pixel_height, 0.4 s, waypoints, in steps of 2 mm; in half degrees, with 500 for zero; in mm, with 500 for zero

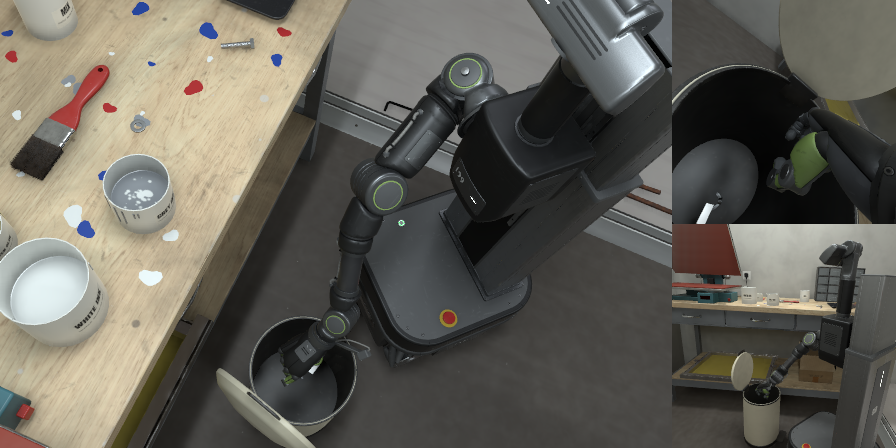R 92 1427 271, 0 100 0, -78 0 -62, 21, tips 18 24 98, 20 73 98, 7 50 68, -12 47 60, -26 44 56. Camera 1736, 11 90 41, 99 -12 0

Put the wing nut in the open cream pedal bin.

R299369158500500500507t500494502i499509502m500500502r500499503l500500502
